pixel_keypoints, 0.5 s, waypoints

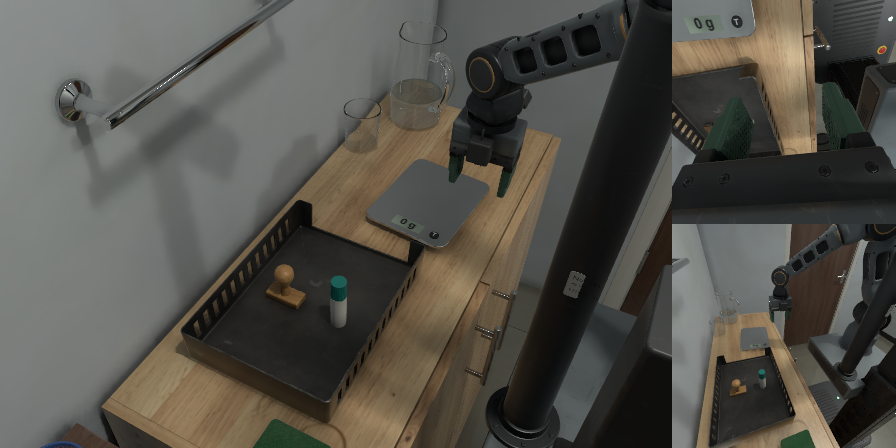R 222 -72 977, 1 73 68, 89 31 -34, 66. Camera 821, 0 -73 -68

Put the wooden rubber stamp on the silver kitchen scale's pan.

R519394493493476492542501493
